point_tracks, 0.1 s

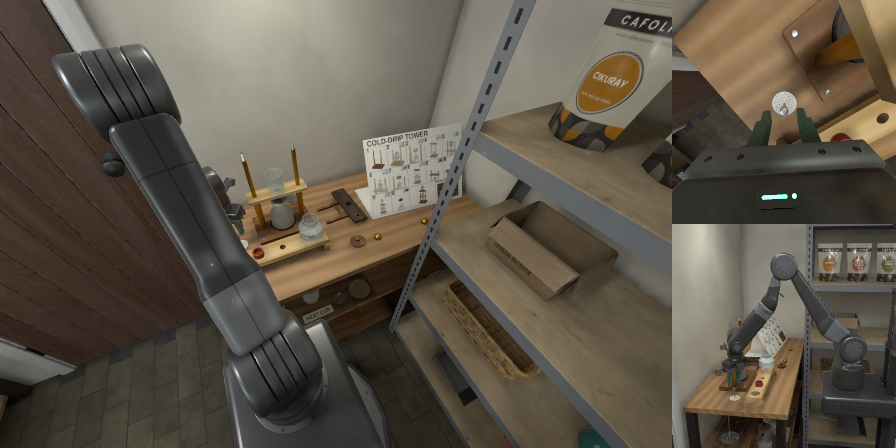R -341 22 871, 1 57 82, 100 6 -6, 36. Base. Camera 1458, 0 -68 -73
0: (220.2, 207.3, 0.773)
1: (225.6, 229.0, 0.873)
2: (241.7, 230.1, 0.869)
base: (0.000, 0.000, 0.000)

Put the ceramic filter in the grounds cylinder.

0: (222.3, 211.4, 0.786)
1: (227.3, 232.3, 0.886)
2: (243.3, 233.3, 0.883)
